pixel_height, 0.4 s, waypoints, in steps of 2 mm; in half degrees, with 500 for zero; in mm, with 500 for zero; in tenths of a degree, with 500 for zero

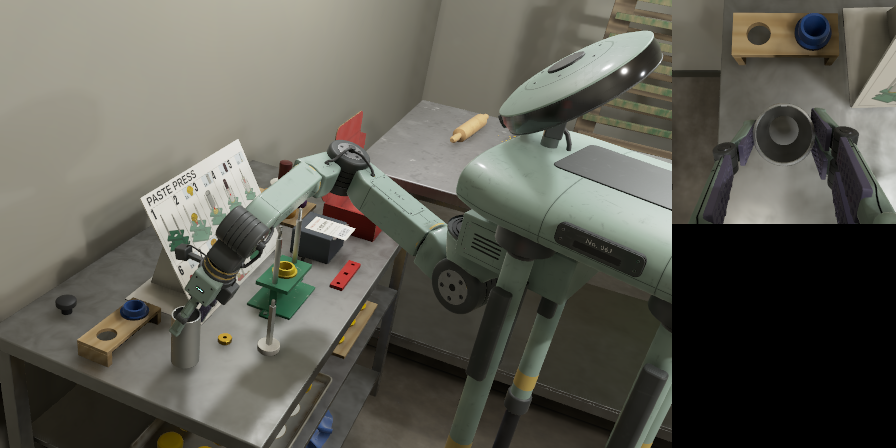R -183 760 994, -39 91 16, 38 0 93, 54. Base. Camera 1654, 6 46 88, 99 -13 0

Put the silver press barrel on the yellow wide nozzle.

R222252481500538500489 B500500500
